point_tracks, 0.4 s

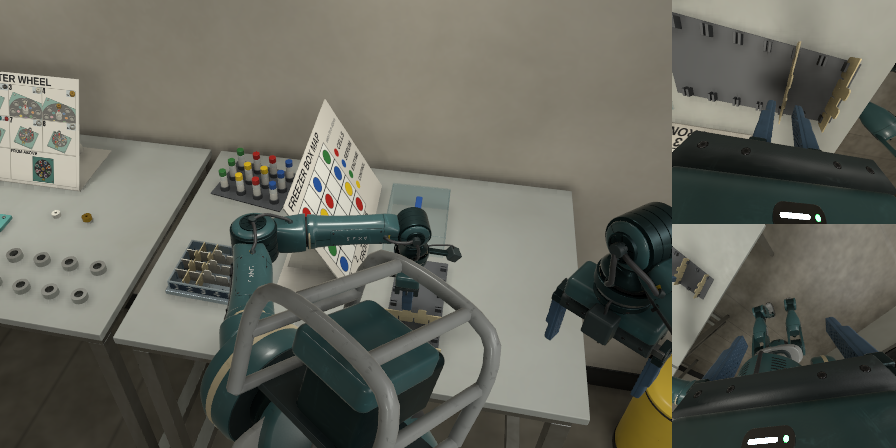R 325 167 806, 2 73 68, 69 48 -54, 110. L 153 159 1363, 3 73 68, -21 67 -71, 24. Base. Camera 1122, -2 -73 -68
0: (621.0, 292.5, 0.724)
1: (549.0, 326.2, 0.841)
2: (643.2, 387.8, 0.771)
10: (409.9, 258.6, 1.282)
11: (405.5, 305.7, 1.348)
12: (408.2, 290.1, 1.379)
base: (0.000, 0.000, 0.000)

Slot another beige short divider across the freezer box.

10: (409.0, 269.6, 1.302)
11: (404.7, 315.6, 1.368)
12: (407.3, 299.9, 1.399)
